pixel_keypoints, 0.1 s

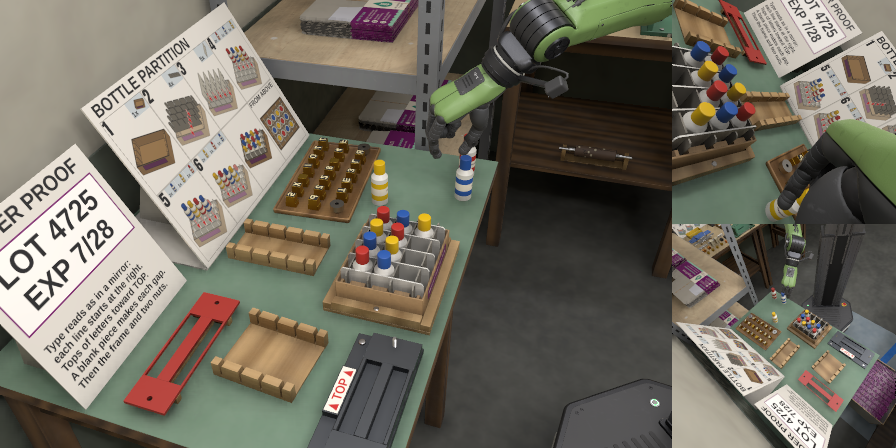R 180 -117 1026, -2 64 77, -98 14 -14, 15, tips 15 26 124, 15 68 126, 6 44 74, -10 40 66. Base. Camera 688, -5 -78 -62

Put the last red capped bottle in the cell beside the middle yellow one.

R631277545634366539609369542t500500500i500500500m500500500r500500500 B500500500
